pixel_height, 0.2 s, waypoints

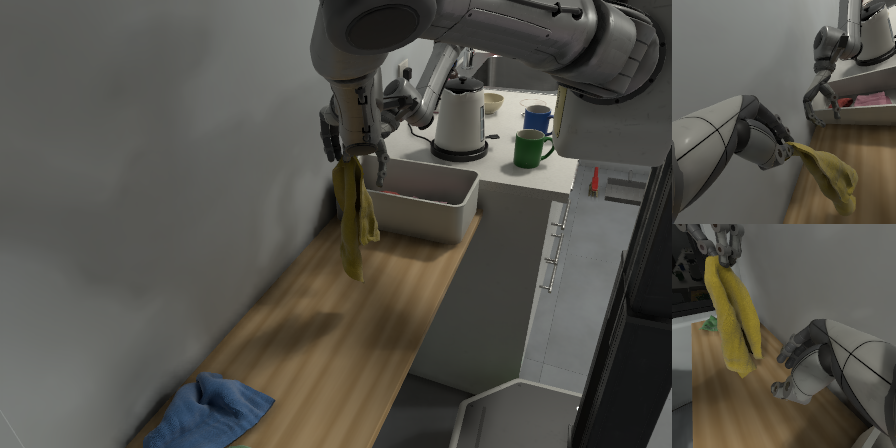R 44 587 1095, 6 82 -57, -97 -9 -23, 32, tips 15 27 134, 25 74 135, 6 75 136, -11 75 131. L -9 442 939, -6 98 17, 30 18 -94, 0, tips 18 -47 132, 25 -62 136, 6 -60 134, -11 -55 131. Camera 818, -3 54 84, 100 6 0

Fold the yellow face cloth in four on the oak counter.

R364181233487501496501t501500500i500501500m500501500r500500500 L344151384t503474486i496519492m500508496r500500500
